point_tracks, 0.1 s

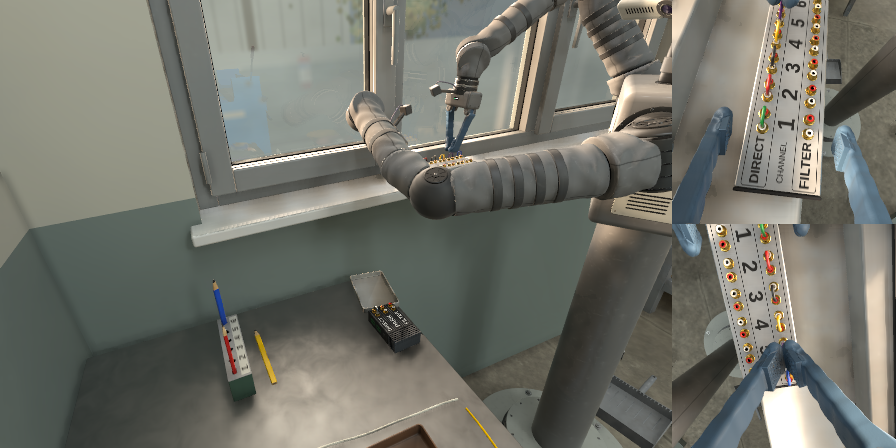R 346 -227 1083, -9 91 41, -39 -41 82, 0. L 231 -148 1041, 64 52 56, 39 41 -82, 105. Camera 1428, -5 -88 -47
0: (460.5, 105.0, 1.034)
1: (453.3, 147.6, 1.075)
2: (448.9, 146.0, 1.092)
10: (392.5, 144.6, 0.974)
11: (428.5, 178.3, 0.990)
12: (403.8, 165.4, 1.093)

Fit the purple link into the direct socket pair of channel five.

0: (460.6, 104.3, 1.033)
1: (453.4, 147.0, 1.074)
2: (449.0, 145.4, 1.091)
10: (393.5, 144.5, 0.974)
11: (429.5, 178.2, 0.991)
12: (404.7, 165.3, 1.093)
